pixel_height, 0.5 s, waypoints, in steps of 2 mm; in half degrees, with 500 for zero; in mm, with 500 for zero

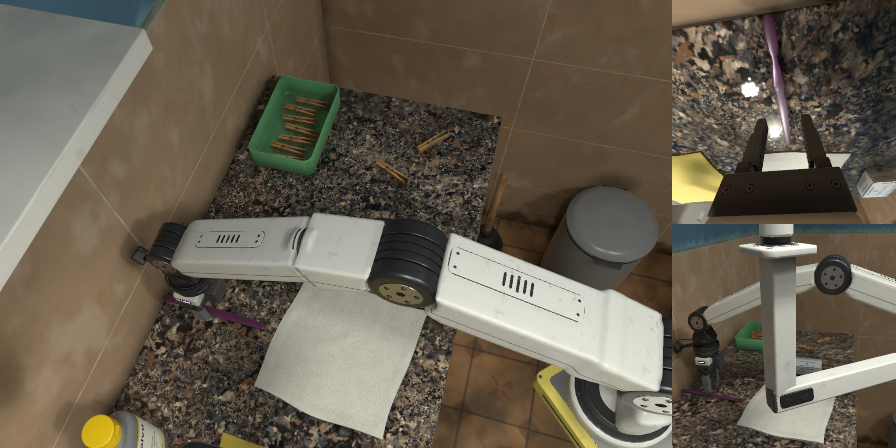R -269 872 364, 0 100 0, 29 0 96, 38. Camera 1834, -6 86 50, 100 7 0

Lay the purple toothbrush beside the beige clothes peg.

R212309462500500500500
